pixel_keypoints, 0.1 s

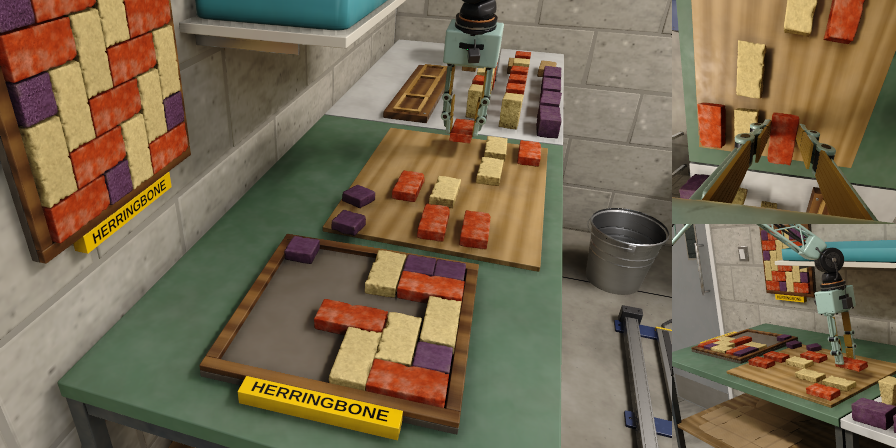R 312 -247 1427, 2 79 61, -95 -17 25, 51. Base. Camera 622, 1 -85 -52

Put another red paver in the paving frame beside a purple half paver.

R626277464633349469607346463 B500500500
